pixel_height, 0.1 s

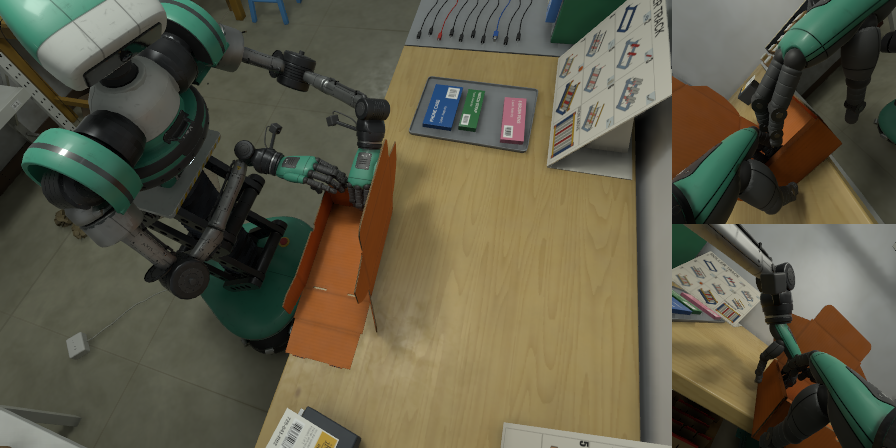R -138 814 601, 58 79 -21, 74 -62 -26, 90, tips 15 -6 124, 21 99 125, 4 99 125, -12 100 122, -28 100 105. L -58 847 576, 6 99 -14, 36 11 93, 29, tips 15 -25 124, 21 -69 126, 4 -69 125, -12 -69 122, -28 -71 109. Base. Camera 889, -13 85 51, 99 15 0

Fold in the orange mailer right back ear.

R330184075500500500501t500500500i500500500m500500500r500501500l500500500 L363197043500500500501t500500500i500501500m500500500r500499500l500500500 B500500500
